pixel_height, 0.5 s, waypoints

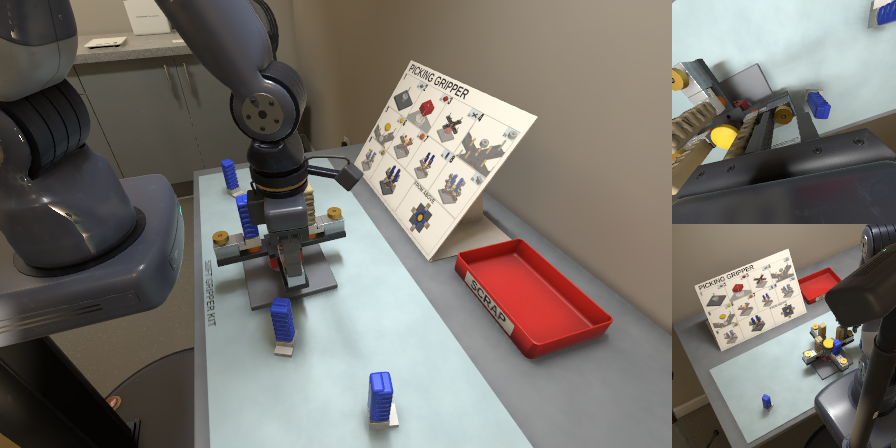R -71 339 367, 0 100 0, 20 0 -98, 33. Base. Camera 466, -2 61 80, 100 3 0

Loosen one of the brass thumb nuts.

R292258125501500499467
